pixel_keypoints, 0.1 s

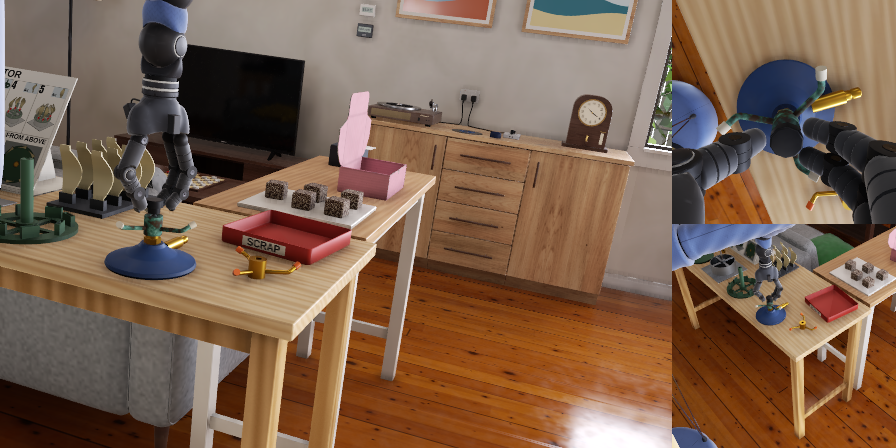R -318 -45 1182, -12 96 26, 63 -13 77, 32, tips 0 -28 176, 15 27 178, -15 26 178. Base. Camera 431, 12 -96 -26

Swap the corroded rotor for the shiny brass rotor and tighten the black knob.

R322359500304462499332458502t500498500i500502500m500502500 B500500500
